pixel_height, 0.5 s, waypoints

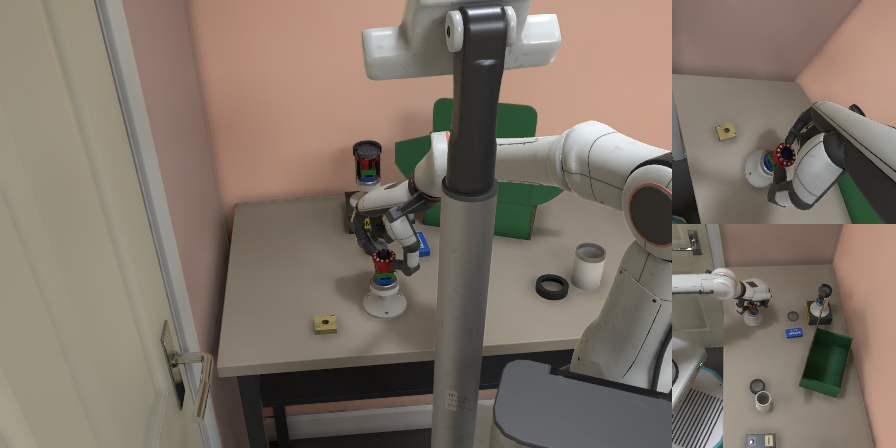R 51 756 990, 0 100 0, -64 0 77, 28, tips 23 33 155, 24 100 157, 9 63 90, -14 61 80, -31 59 73. Base. Camera 854, -3 56 83, 100 5 0

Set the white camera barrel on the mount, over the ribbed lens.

R384258106500500500503t499498501i499503502m500498516r500497511l501497509
